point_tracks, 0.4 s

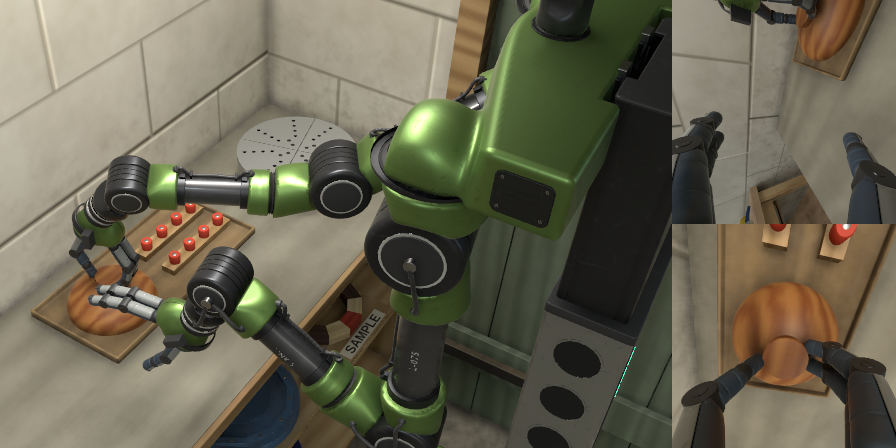R -416 91 1548, -4 76 65, 97 20 -17, 42, tips 0 -29 145, 12 30 147, -12 30 146. L -323 165 1317, -86 13 49, 40 78 48, 126, tips 0 75 145, 12 -74 147, -12 -74 147. Base. Camera 1180, 4 -75 -65
0: (97.1, 223.2, 1.470)
1: (90.5, 269.6, 1.553)
2: (122.0, 276.7, 1.543)
3: (0.000, -0.029, 0.145)
4: (0.012, 0.030, 0.147)
5: (-0.012, 0.030, 0.146)
10: (186.2, 323.5, 1.259)
11: (149.6, 362.7, 1.353)
12: (101.0, 294.4, 1.282)
13: (0.000, 0.075, 0.145)
14: (0.012, -0.074, 0.147)
15: (-0.012, -0.074, 0.147)
base: (0.000, 0.000, 0.000)

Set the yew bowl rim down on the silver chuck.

0: (95.3, 213.9, 1.456)
1: (93.1, 262.1, 1.538)
2: (116.0, 267.4, 1.531)
3: (0.000, 0.001, 0.133)
4: (0.012, 0.005, 0.138)
5: (-0.012, 0.004, 0.138)
